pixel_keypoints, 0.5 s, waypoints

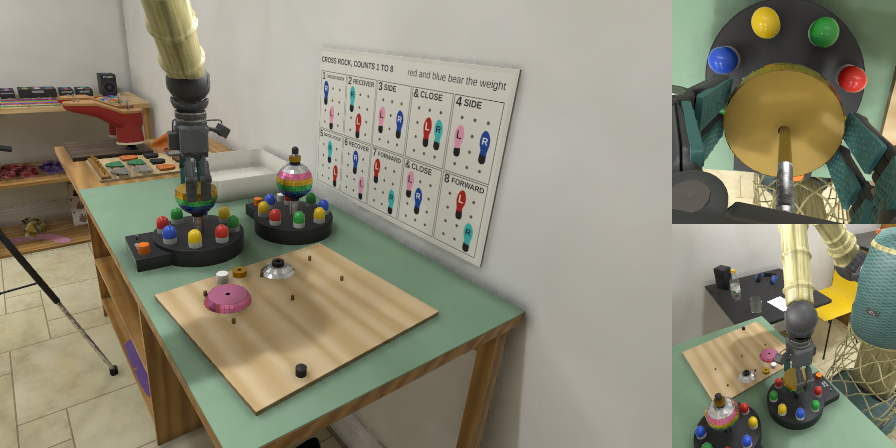R -313 -78 1012, -6 92 40, 40 38 -83, 89. Camera 1305, 5 -92 -39

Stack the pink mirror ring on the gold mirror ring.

R356354491355423499365449483
